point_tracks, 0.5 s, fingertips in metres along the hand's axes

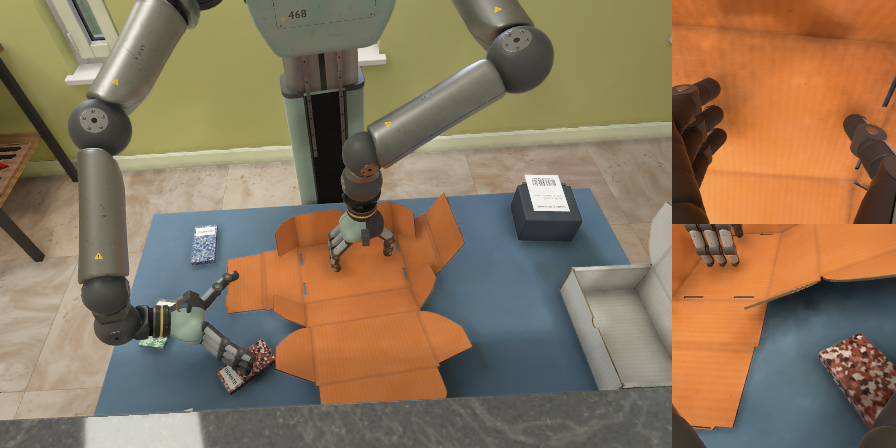R -178 186 911, 92 3 40, 25 73 -63, 126, tips 0 -102 125, 23 102 129, 0 102 129, -23 103 129. L 57 68 1022, 4 63 77, 99 -14 6, 99, tips 0 59 145, 23 -57 147, 0 -57 147, -23 -57 147. Base. Camera 858, -6 -64 -77
0: (183.0, 319.2, 0.863)
1: (241.6, 286.0, 0.957)
2: (251.0, 349.2, 0.865)
3 thumb: (0.000, -0.102, 0.125)
4 index: (0.023, 0.102, 0.129)
5 middle: (0.000, 0.102, 0.129)
6 ring: (-0.023, 0.103, 0.129)
10: (360.6, 218.8, 0.929)
11: (386.5, 249.4, 1.025)
12: (334.1, 256.9, 1.018)
13 thumb: (0.000, 0.059, 0.145)
14 index: (0.023, -0.057, 0.147)
15 middle: (0.000, -0.057, 0.147)
16 ring: (-0.023, -0.057, 0.147)
base: (0.000, 0.000, 0.000)

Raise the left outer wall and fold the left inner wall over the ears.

0: (184.6, 320.8, 0.864)
1: (243.4, 288.1, 0.958)
2: (252.1, 351.5, 0.865)
3 thumb: (0.000, -0.103, 0.125)
5 middle: (0.000, 0.103, 0.129)
10: (360.8, 221.1, 0.935)
11: (386.6, 251.6, 1.031)
12: (334.3, 258.9, 1.024)
